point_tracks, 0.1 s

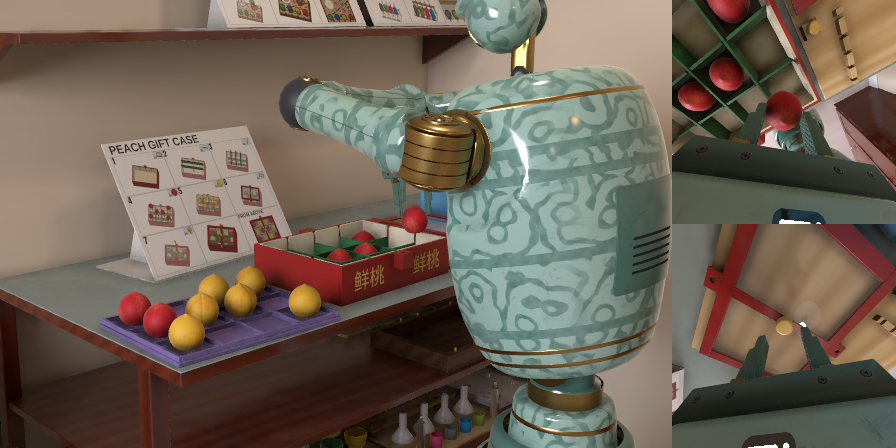R 189 -64 2183, 0 97 23, 100 1 -1, 46. L 158 -29 1856, 11 97 21, 99 -11 -1, 48. Base. Camera 523, 0 -97 -22
0: (415.2, 146.2, 2.156)
1: (400.2, 196.0, 2.183)
2: (427.9, 196.1, 2.182)
10: (407.3, 150.6, 1.830)
11: (429.4, 207.0, 1.855)
12: (396.4, 210.7, 1.856)
base: (0.000, 0.000, 0.000)

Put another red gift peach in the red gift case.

0: (415.1, 146.1, 2.155)
1: (400.1, 195.9, 2.183)
2: (427.8, 196.1, 2.182)
10: (410.6, 150.2, 1.839)
11: (432.2, 206.2, 1.866)
12: (400.3, 209.9, 1.866)
